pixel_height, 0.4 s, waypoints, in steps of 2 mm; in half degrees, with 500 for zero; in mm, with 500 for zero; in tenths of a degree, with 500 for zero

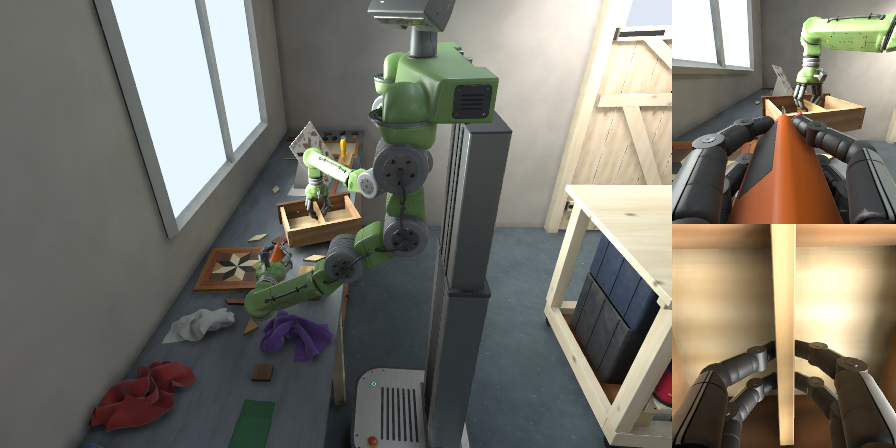R -110 818 1455, 0 100 2, -97 1 -26, 7, tips 18 -10 145, 18 12 146, -18 12 146, -18 -10 145. L -230 756 1094, 7 -2 100, 100 0 -7, 15, tips 21 14 144, 18 -17 145, -18 -19 145, -18 18 145. Base. Camera 1729, -2 51 86, 100 5 0

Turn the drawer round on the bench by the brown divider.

R318212458500559500493t500535476i500452461m500452460r500546460 L277251487500500500485t498469481i499545467m499547466r499453466 B500500500
